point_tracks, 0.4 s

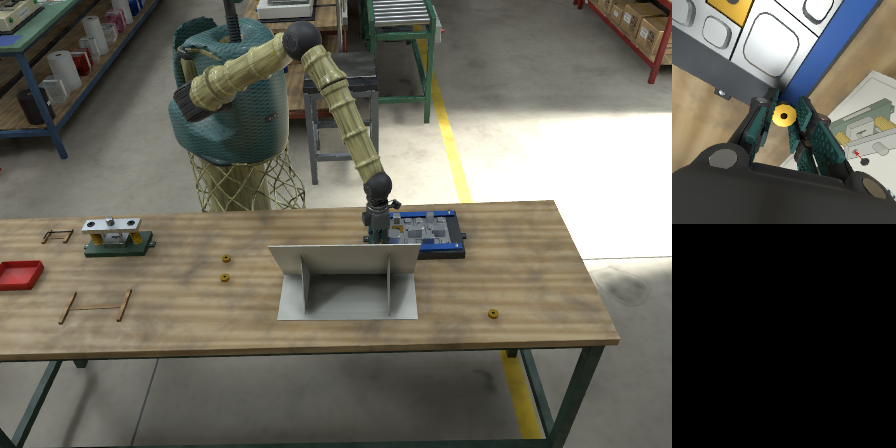R 139 61 1806, 6 77 64, 27 60 -75, 25. Base. Camera 1276, -5 -77 -64
0: (377.2, 213.2, 1.730)
1: (375.3, 237.5, 1.823)
2: (379.8, 246.1, 1.790)
base: (0.000, 0.000, 0.000)

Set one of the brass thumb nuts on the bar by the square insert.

0: (377.5, 213.7, 1.732)
1: (380.0, 238.4, 1.822)
2: (375.7, 246.0, 1.794)
